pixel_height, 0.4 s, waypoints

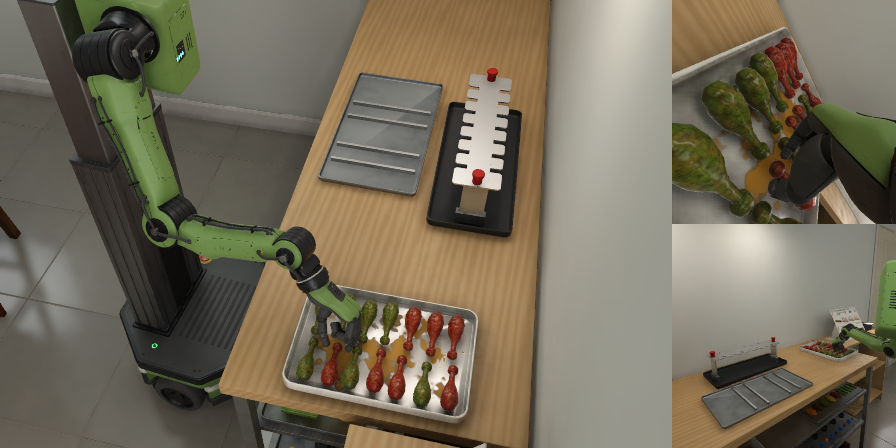R -9 1175 736, -12 89 -45, 97 1 -24, 17, tips 15 24 124, 15 70 126, 6 43 74, -10 40 66. Base. Camera 1200, -1 74 67, 100 1 0

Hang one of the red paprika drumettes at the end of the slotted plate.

R337344019500500500496t500504501i500495500m499500500r500499500 B500500500
